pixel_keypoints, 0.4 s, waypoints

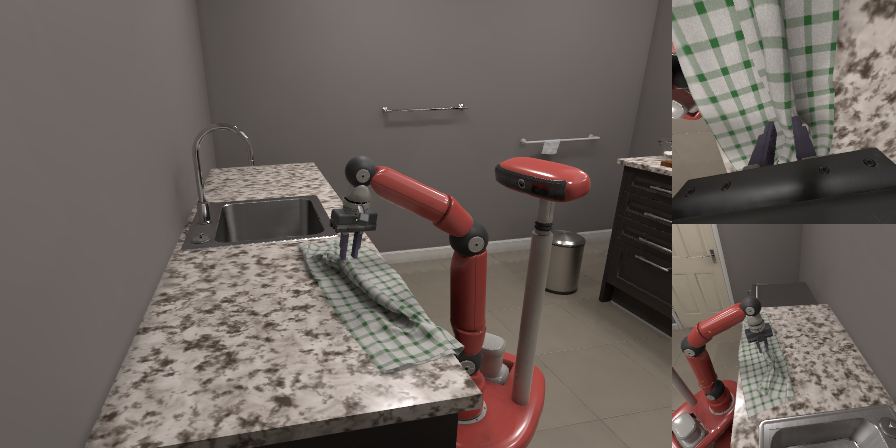R 34 78 1123, -12 92 38, -91 5 -40, 23. Camera 1415, -3 -94 -33

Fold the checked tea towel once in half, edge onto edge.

R518479558515539552508540561
